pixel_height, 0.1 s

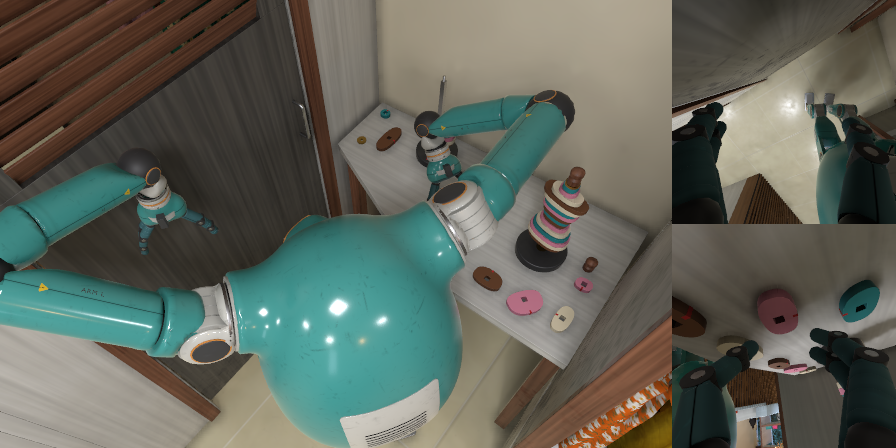R 213 1062 753, 30 80 -52, 93 -14 33, 57, tips 0 -37 145, 12 36 146, -12 37 146. L -426 828 552, -9 100 4, 96 8 27, 126, tips 0 75 145, 12 -74 147, -12 -74 147. Base. Camera 1113, -9 82 56, 99 10 0

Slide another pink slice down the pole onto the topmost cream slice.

R455206050500500500501t500500500i500500500m500500500 L178236285 B500500500
